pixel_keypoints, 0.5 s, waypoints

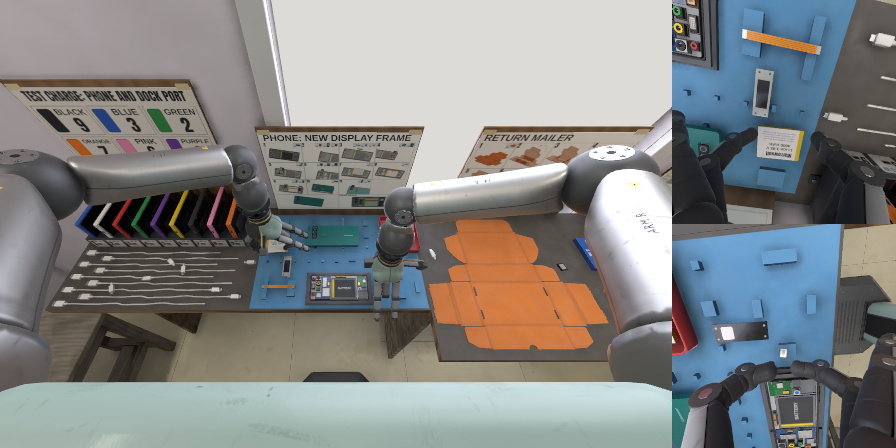R 130 164 731, 1 59 81, -1 81 -59, 13, tips 0 -16 129, 23 101 131, 0 14 131, -23 103 129. L -189 70 764, 1 59 80, -99 9 -5, 61, tips 0 40 145, 23 -103 129, 0 -38 147, -23 -103 129. Base. Head 0 54. Camera 721, 0 -59 -81

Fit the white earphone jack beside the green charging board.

R552557503545575506547597499t500500500i500502498m500499500r500500500 L431479557425517551454513551t500499500i500500500m500499500r500500500 B500500500 E501500
